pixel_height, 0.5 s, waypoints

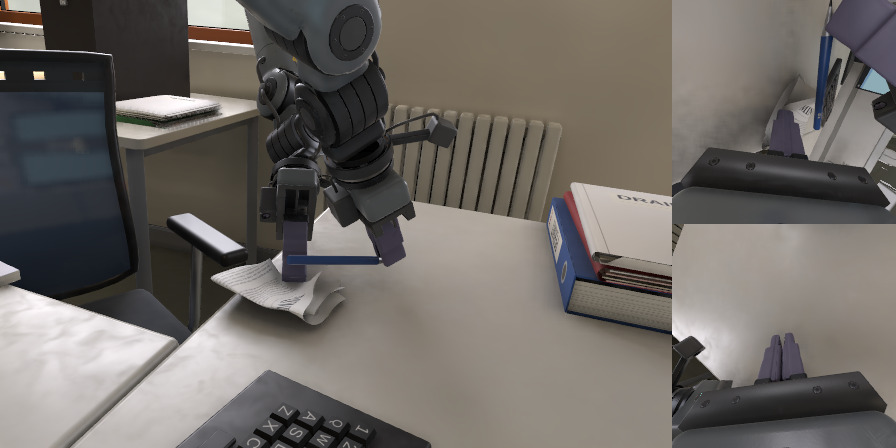R 81 241 550, 35 87 36, 43 20 -88, 6. L -30 274 544, 7 55 -83, 5 -83 -55, 0. Base. Camera 291, 3 36 93, 100 -7 0

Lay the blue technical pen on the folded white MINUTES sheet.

R410242060497488496498 L293270015501500500500 B500500500
